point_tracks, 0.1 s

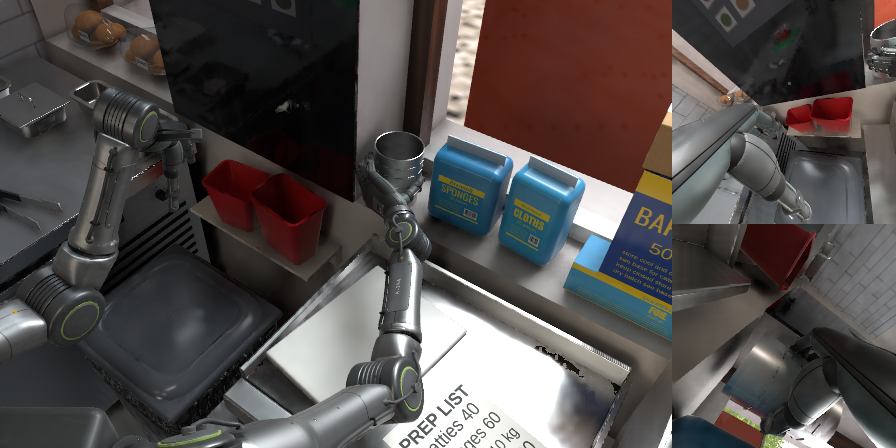R 141 -114 1401, 44 -61 66, -90 -29 34, 101, tips 18 -2 148, 25 117 149, 5 117 149, -15 116 144, -32 114 127. L -293 -84 1130, 0 71 70, -1 70 -71, 114, tips 18 13 147, 25 -124 148, 5 -124 149, -15 -125 145, -33 -123 122. Camera 1884, -1 -71 -70
0: (375.0, 204.2, 1.322)
1: (419.9, 180.9, 1.381)
2: (371.7, 167.4, 1.422)
3: (0.018, -0.002, 0.148)
4: (0.025, 0.117, 0.149)
5: (0.005, 0.117, 0.149)
6: (-0.015, 0.116, 0.144)
7: (-0.032, 0.114, 0.127)
10: (166.4, 125.6, 1.045)
11: (172.1, 202.3, 1.082)
12: (185.9, 156.0, 1.177)
13: (0.018, 0.013, 0.147)
14: (0.025, -0.124, 0.148)
15: (0.005, -0.124, 0.149)
16: (-0.015, -0.125, 0.145)
17: (-0.033, -0.123, 0.122)

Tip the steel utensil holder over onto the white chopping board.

0: (371.1, 207.7, 1.312)
1: (413.5, 183.1, 1.373)
2: (371.1, 171.2, 1.409)
3: (0.015, 0.022, 0.149)
4: (0.025, 0.100, 0.151)
5: (0.005, 0.110, 0.149)
6: (-0.015, 0.111, 0.145)
7: (-0.032, 0.113, 0.127)
10: (166.2, 125.6, 1.045)
11: (172.0, 202.4, 1.082)
12: (185.8, 155.9, 1.177)
